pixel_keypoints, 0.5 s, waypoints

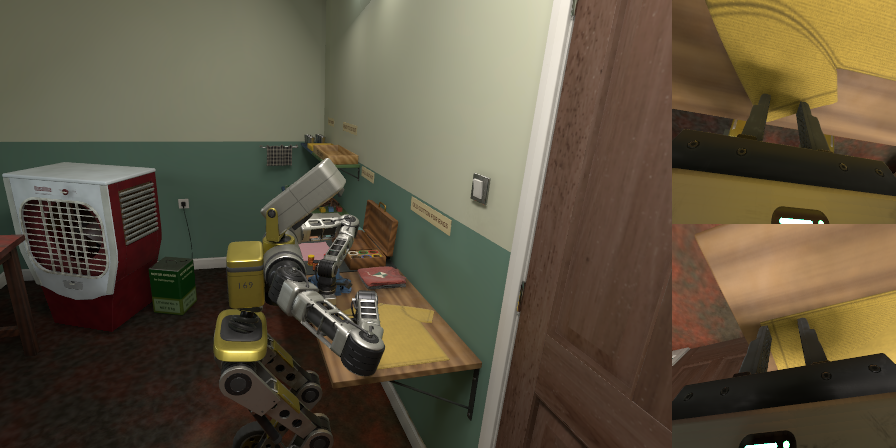R 85 428 1280, -3 95 31, -20 -31 93, 34. L -36 356 1498, -3 95 30, 21 30 -93, 34. Base. Camera 1570, 3 -95 -31

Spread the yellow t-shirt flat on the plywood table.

R528652500528709500524693500 L490601502491650502488639502 B500500500
